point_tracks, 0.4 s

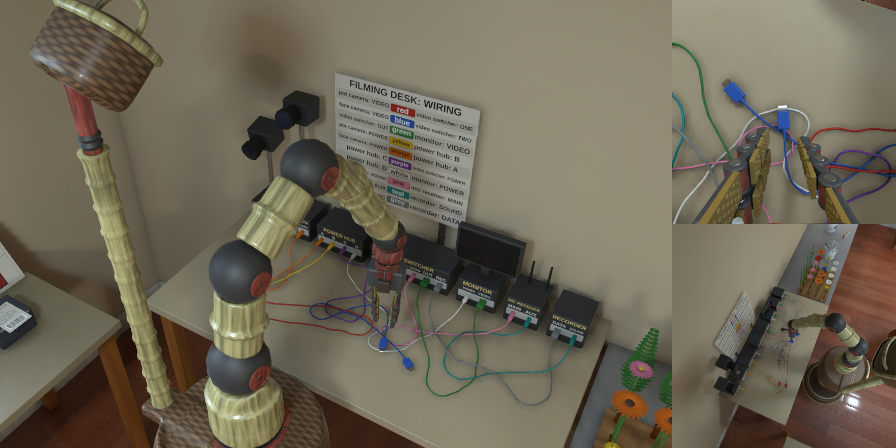R 129 242 1770, 1 78 63, -97 -14 20, 32. Base. Camera 2271, -1 -78 -63
0: (385.5, 281.7, 1.695)
1: (393.6, 316.3, 1.765)
2: (374.2, 313.0, 1.775)
base: (0.000, 0.000, 0.000)

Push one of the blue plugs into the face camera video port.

0: (383.6, 292.8, 1.685)
1: (390.7, 325.0, 1.761)
2: (374.7, 322.3, 1.769)
